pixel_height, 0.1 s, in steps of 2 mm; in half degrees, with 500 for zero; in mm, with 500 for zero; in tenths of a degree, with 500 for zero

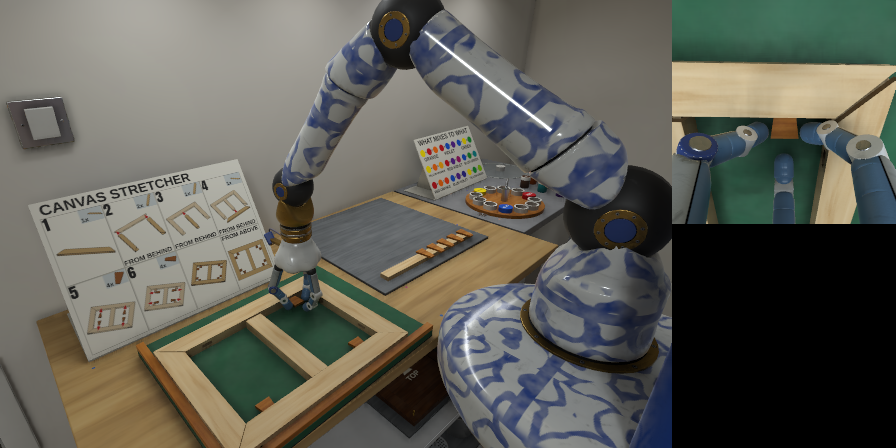R -83 492 692, 0 100 1, 97 0 26, 29, tips 0 -25 147, 21 13 147, -16 9 145. Base. Camera 1325, -1 42 91, 100 2 0

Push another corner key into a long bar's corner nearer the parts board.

R300300417500500500503t500500500i501500500m496502501 B500500500
